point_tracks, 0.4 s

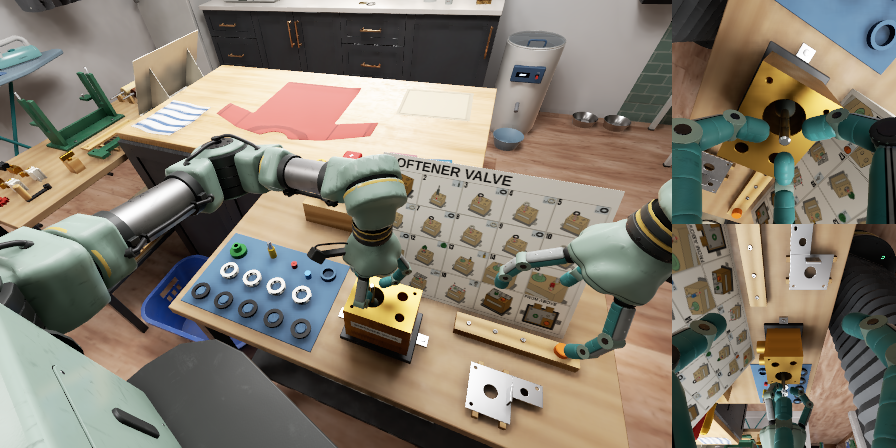R 289 104 435, -18 60 78, -79 39 -48, 110, tips 0 -63 147, 55 31 147, -55 31 147. L 66 117 590, 7 70 71, -60 -54 59, 30, tips 0 25 133, 19 -11 132, -18 -10 132. Base. Camera 651, -8 -69 -72
0: (627.0, 253.7, 0.341)
1: (569.2, 277.6, 0.466)
2: (524.1, 326.0, 0.404)
3: (0.000, -0.063, 0.147)
4: (0.055, 0.031, 0.147)
5: (-0.055, 0.031, 0.147)
10: (371.1, 244.2, 0.505)
11: (361.8, 278.0, 0.605)
12: (379.9, 295.7, 0.576)
13: (0.000, 0.025, 0.133)
14: (0.019, -0.011, 0.132)
15: (-0.018, -0.010, 0.132)
base: (0.000, 0.000, 0.000)

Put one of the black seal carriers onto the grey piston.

0: (627.3, 253.8, 0.341)
1: (569.4, 277.7, 0.465)
2: (524.3, 326.2, 0.403)
4: (0.055, 0.031, 0.146)
5: (-0.055, 0.031, 0.146)
10: (351.6, 235.1, 0.484)
11: (341.8, 267.7, 0.591)
12: (367.1, 294.1, 0.549)
13: (0.000, 0.034, 0.135)
14: (0.029, -0.017, 0.135)
15: (-0.030, -0.017, 0.135)
